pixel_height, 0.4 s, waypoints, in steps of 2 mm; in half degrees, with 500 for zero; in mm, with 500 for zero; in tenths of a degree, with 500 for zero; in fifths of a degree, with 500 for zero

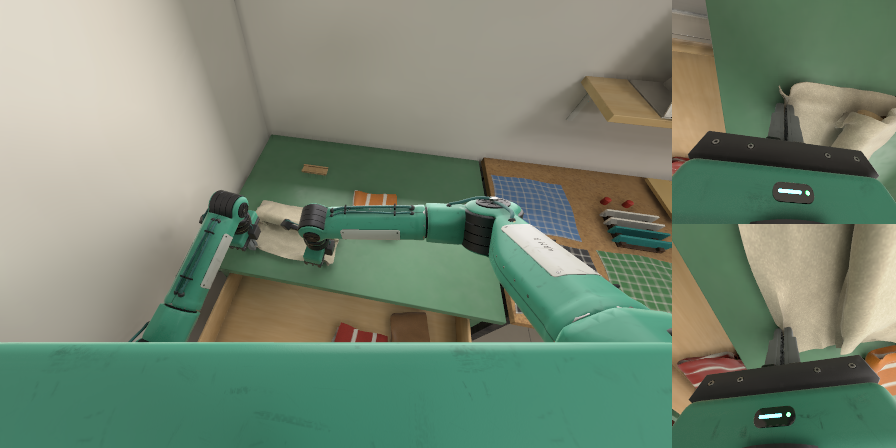R -48 711 362, 1 100 4, 25 -4 97, 3. L -264 711 412, 1 100 4, 23 -4 97, 3. Base. Head 0 55. Camera 1504, 0 82 57, 100 0 0

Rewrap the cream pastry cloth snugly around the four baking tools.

R319258398500500500502 L252244397499500500502 B500500500 E500499
